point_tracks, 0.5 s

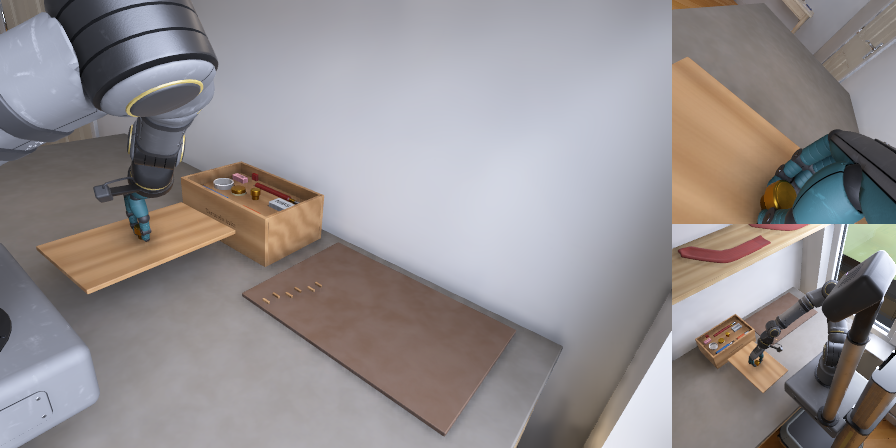R -340 13 733, -8 88 46, -61 -41 67, 12, tips 12 25 105, 18 52 106, 4 48 104. Base. Camera 472, 9 -88 -46
0: (131.5, 165.8, 0.678)
1: (144.0, 234.5, 0.723)
2: (138.5, 226.6, 0.744)
3: (0.012, 0.025, 0.105)
4: (0.018, 0.052, 0.106)
5: (0.004, 0.048, 0.104)
base: (0.000, 0.000, 0.000)

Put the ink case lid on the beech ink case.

0: (153.9, 117.3, 0.680)
1: (163.0, 187.4, 0.729)
2: (161.5, 183.1, 0.745)
3: (0.015, 0.045, 0.098)
4: (0.017, 0.037, 0.100)
5: (0.004, 0.045, 0.103)
